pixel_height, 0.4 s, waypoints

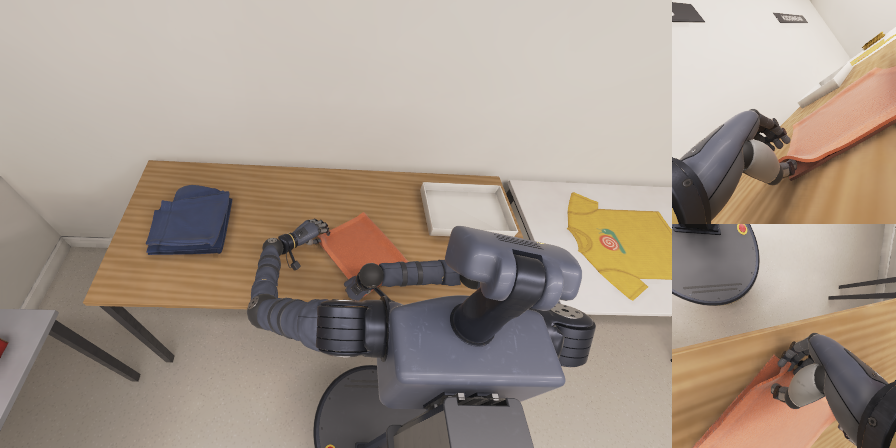R 179 1114 553, 37 72 59, -66 65 -37, 28, tips 15 26 124, 21 68 125, 4 70 125, -12 68 121, -27 69 109. L 25 1113 765, 54 74 39, -61 67 -43, 26, tips 15 -26 124, 21 -67 125, 4 -67 125, -12 -68 121, -27 -70 109. Base. Camera 1152, 5 80 60, 100 -7 0

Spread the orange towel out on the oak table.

R364287038500500500498t500501500i499497501m500498500r500500500l500500500 L322236040500500500499t500500500i500500500m500500500r500500500l500500500 B500500500
